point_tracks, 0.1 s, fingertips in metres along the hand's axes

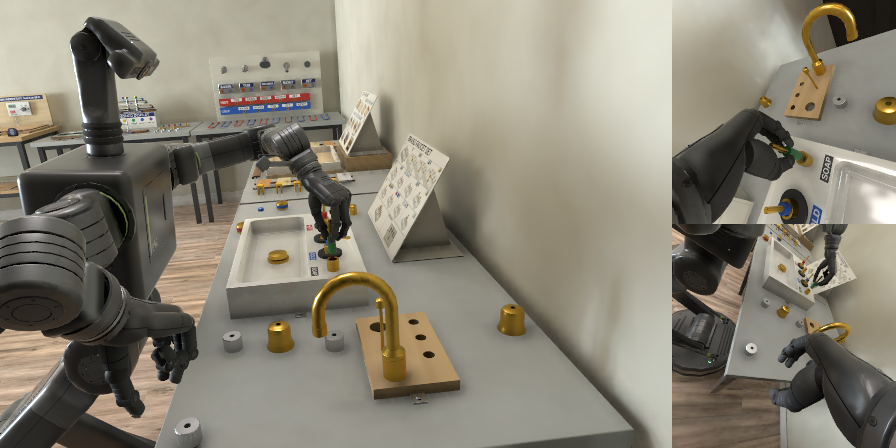R -207 185 544, 7 94 34, 30 -35 89, 42, tips 15 18 124, 24 76 125, 6 76 125, -10 40 66, -22 39 60. L -11 24 1031, 10 95 30, -76 -12 64, 9, tips 15 -33 124, 24 -57 125, 5 -57 125, -10 -43 56, -22 -42 51. Base. Camera 519, -6 -94 -33
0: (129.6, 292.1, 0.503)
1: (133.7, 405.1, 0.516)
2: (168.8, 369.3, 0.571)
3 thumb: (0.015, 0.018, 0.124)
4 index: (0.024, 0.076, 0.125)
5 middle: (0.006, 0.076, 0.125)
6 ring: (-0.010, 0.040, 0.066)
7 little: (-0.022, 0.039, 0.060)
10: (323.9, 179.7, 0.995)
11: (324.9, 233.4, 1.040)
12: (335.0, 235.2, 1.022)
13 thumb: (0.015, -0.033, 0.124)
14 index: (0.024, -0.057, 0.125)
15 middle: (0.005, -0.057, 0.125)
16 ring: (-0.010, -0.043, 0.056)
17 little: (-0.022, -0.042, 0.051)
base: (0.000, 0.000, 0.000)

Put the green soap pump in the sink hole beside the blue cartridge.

0: (129.6, 292.0, 0.503)
1: (133.8, 405.0, 0.516)
2: (168.8, 369.4, 0.571)
3 thumb: (0.015, 0.019, 0.124)
4 index: (0.023, 0.075, 0.125)
7 little: (-0.021, 0.039, 0.060)
10: (324.3, 180.7, 0.996)
11: (326.7, 234.5, 1.039)
12: (333.7, 235.8, 1.026)
13 thumb: (0.016, -0.050, 0.119)
14 index: (0.023, -0.049, 0.122)
15 middle: (0.005, -0.048, 0.121)
17 little: (-0.021, -0.041, 0.051)
